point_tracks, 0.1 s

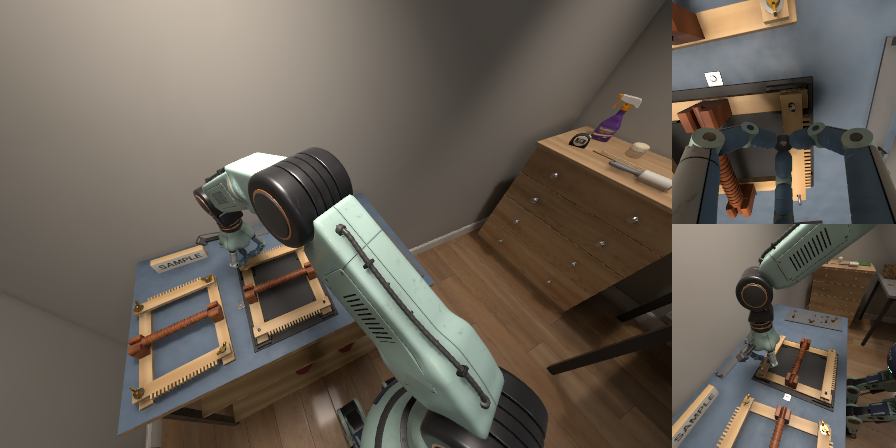R -278 102 745, 1 67 74, 19 -73 65, 16, tips 0 -17 132, 13 7 132, -13 7 132. Base. Camera 710, 0 -67 -74
0: (234.1, 231.1, 0.656)
1: (243.9, 260.3, 0.733)
2: (248.9, 251.1, 0.757)
3: (0.000, -0.017, 0.132)
4: (0.013, 0.007, 0.132)
5: (-0.013, 0.007, 0.132)
base: (0.000, 0.000, 0.000)

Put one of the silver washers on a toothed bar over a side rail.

0: (227.7, 232.4, 0.665)
1: (238.9, 259.1, 0.747)
2: (241.8, 253.8, 0.761)
3: (0.000, -0.014, 0.131)
4: (0.008, 0.005, 0.129)
5: (-0.008, 0.005, 0.129)
